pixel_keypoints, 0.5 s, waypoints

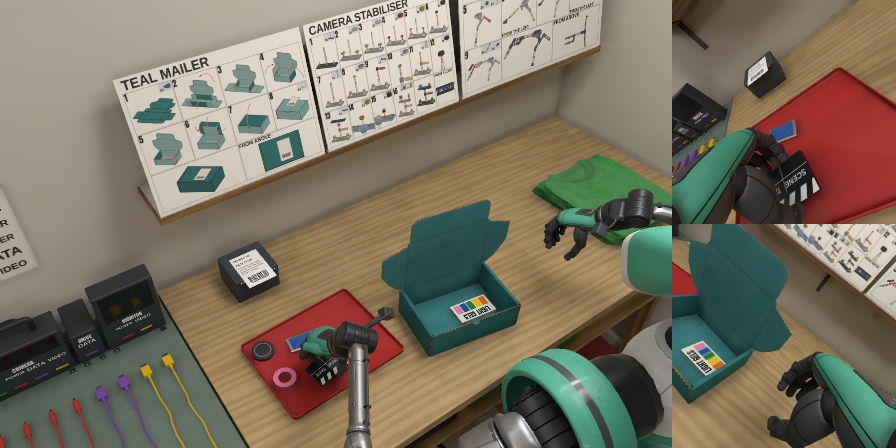R 522 59 1433, -10 74 67, -63 -56 53, 33, tips 15 23 125, 21 71 126, 4 71 125, -13 72 122, -27 74 109. L -15 306 1368, 2 75 66, 67 48 -56, 54, tips 15 -11 124, 21 -79 125, 4 -80 125, -12 -78 122, -28 -91 109. Base. Camera 2019, -2 -75 -66

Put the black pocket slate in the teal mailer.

R740478500732547498711524501t500500500i500501500m500500500r500500500l500500500 L530595482536664484523637482t501487499i500507499m500504499r500500500l500500500 B500500500
